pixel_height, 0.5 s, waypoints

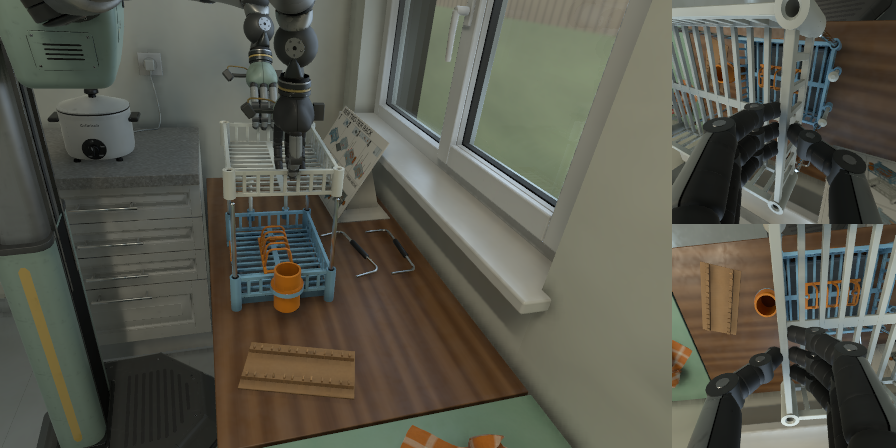R -63 340 822, -1 100 3, -25 -4 97, 2, tips 0 -9 145, 23 11 146, 0 11 146, -23 10 146. L -159 340 1111, 11 91 -40, -22 42 88, 3, tips 0 11 144, 23 -10 146, 0 -9 147, -23 -10 146. Base. Camera 689, 4 49 87, 100 -8 0

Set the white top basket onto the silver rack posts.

R291167349500500500498t500519490i500490496m500490495r500485493 L263121349500500500497t500481490i500510496m500513495r500511495 B500500500
